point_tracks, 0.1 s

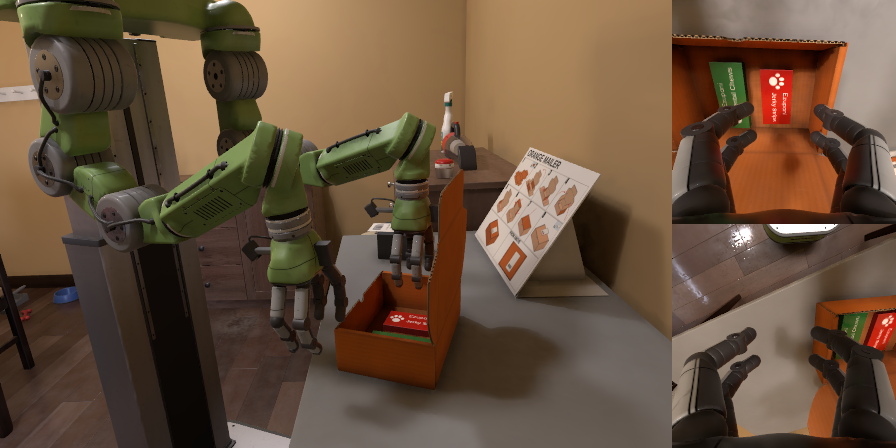R -27 149 630, 21 92 33, 43 -39 82, 60, tips 19 -38 147, 18 38 146, -18 38 146, -18 -38 147. L 150 92 839, 8 95 29, 39 -30 87, 66, tips 18 41 147, 18 -42 146, -18 -41 146, -18 41 147. Base. Camera 1255, -7 -96 -29
0: (296.3, 251.5, 0.590)
1: (302.4, 343.4, 0.597)
2: (328.2, 311.2, 0.662)
3: (0.019, -0.038, 0.147)
4: (0.018, 0.038, 0.146)
5: (-0.018, 0.038, 0.146)
6: (-0.018, -0.038, 0.147)
10: (411.5, 210.8, 0.804)
11: (418.3, 262.5, 0.877)
12: (407.5, 280.1, 0.802)
13: (0.018, 0.041, 0.147)
14: (0.018, -0.042, 0.146)
15: (-0.018, -0.041, 0.146)
16: (-0.018, 0.041, 0.147)
base: (0.000, 0.000, 0.000)

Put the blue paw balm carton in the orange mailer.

0: (295.7, 250.8, 0.591)
1: (301.9, 342.6, 0.598)
2: (327.7, 310.6, 0.663)
3: (0.019, -0.039, 0.146)
4: (0.018, 0.037, 0.147)
5: (-0.018, 0.038, 0.147)
6: (-0.018, -0.037, 0.146)
10: (408.3, 198.1, 0.866)
11: (414.2, 247.5, 0.939)
12: (405.2, 262.7, 0.861)
13: (0.018, 0.042, 0.147)
14: (0.018, -0.042, 0.147)
15: (-0.018, -0.042, 0.147)
16: (-0.018, 0.042, 0.147)
